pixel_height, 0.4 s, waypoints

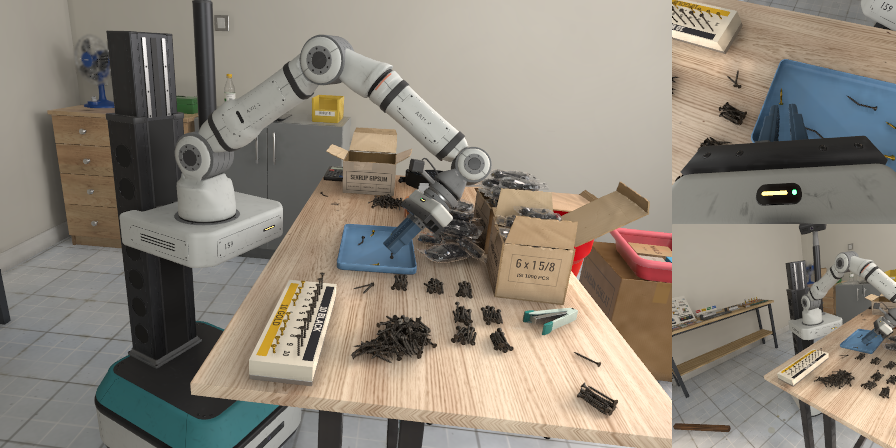R 129 367 935, -68 71 -20, -29 0 96, 13. Base. Camera 412, 1 33 94, 100 -4 0

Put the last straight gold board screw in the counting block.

R373258020500492500500 B500500500
